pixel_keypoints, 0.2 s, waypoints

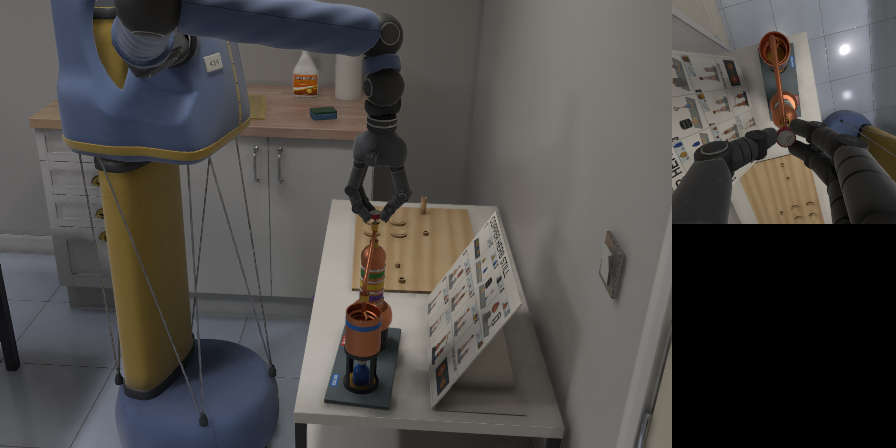R 84 -27 1565, -3 90 44, -93 -18 31, 13, tips 0 -19 176, 15 16 178, -15 17 178. Base. Camera 994, 2 -90 -43

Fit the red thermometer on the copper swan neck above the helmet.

R542401501544483502534481500t500519491i500484494m500485494 B500500500
